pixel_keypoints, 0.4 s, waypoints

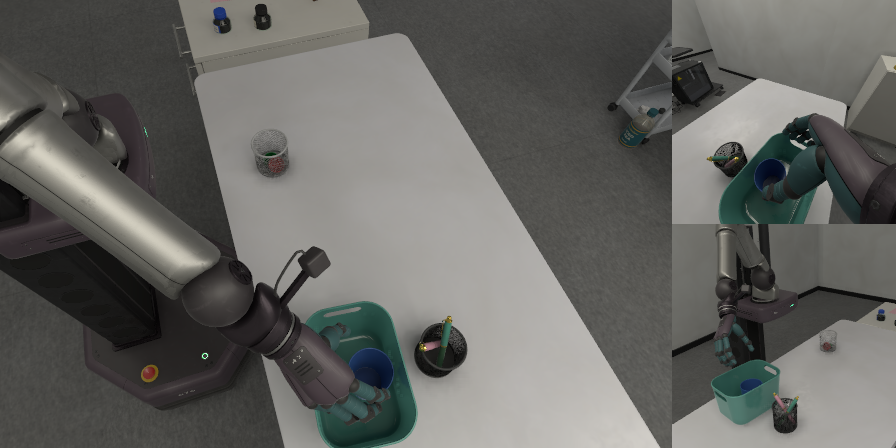R 34 191 621, 48 19 86, 48 77 -43, 85, tips 15 -3 124, 21 97 126, 4 96 125, -12 97 121, -27 93 108. Camera 1574, 2 -50 -87

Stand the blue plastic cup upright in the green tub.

R477717487503654491544762487t500499500i500500500m500501500r500500500l499504498
